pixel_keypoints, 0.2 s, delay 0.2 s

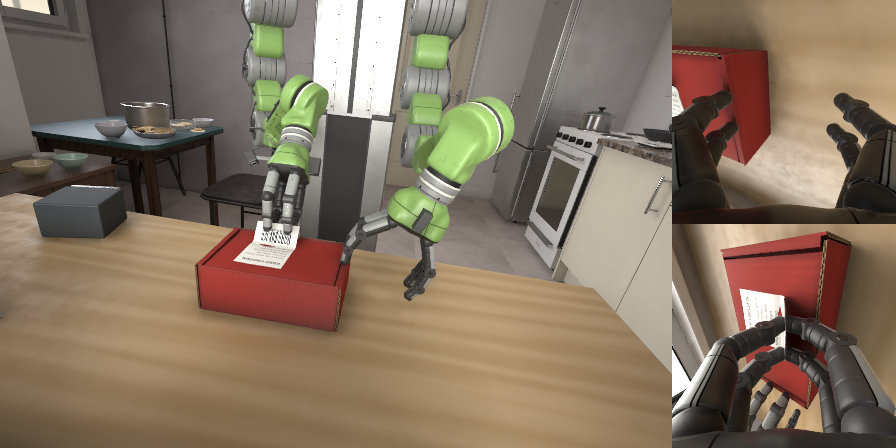R -100 4 597, -16 96 -24, 7 25 97, 0, tips 18 -3 145, 18 6 146, -18 5 145, -18 -4 145. L 72 75 560, -46 79 40, 88 48 5, 101, tips 18 57 147, 18 -59 146, -18 -59 146, -18 57 147. Base. Camera 1103, 9 -91 -40

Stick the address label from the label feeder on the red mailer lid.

R455407496441501503443504503t500524484i500465475m500466477r500533477 L582481504570592503515548505t500500500i500505502m500504501r500500500 B500500500
